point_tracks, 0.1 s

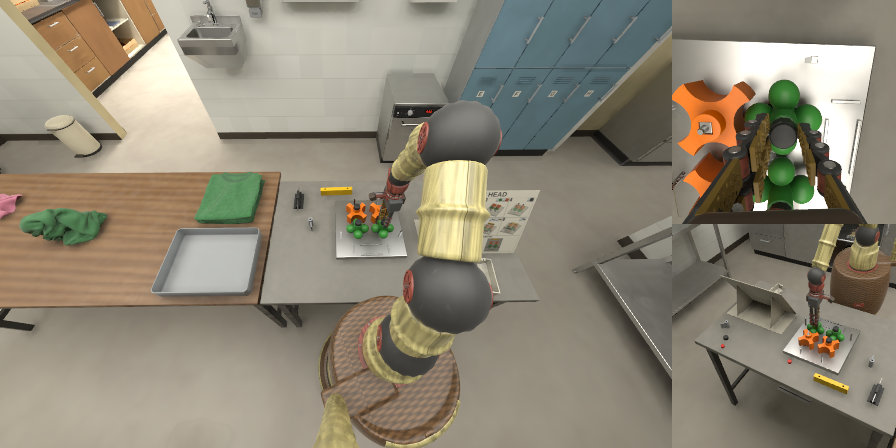R 216 -16 986, 0 55 83, 10 83 -55, 30. Base. Camera 1739, 0 -55 -84
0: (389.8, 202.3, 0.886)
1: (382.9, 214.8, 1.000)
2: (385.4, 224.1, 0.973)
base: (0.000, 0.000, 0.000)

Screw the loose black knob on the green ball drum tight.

0: (389.8, 202.0, 0.886)
1: (385.5, 215.7, 0.997)
2: (382.6, 222.6, 0.977)
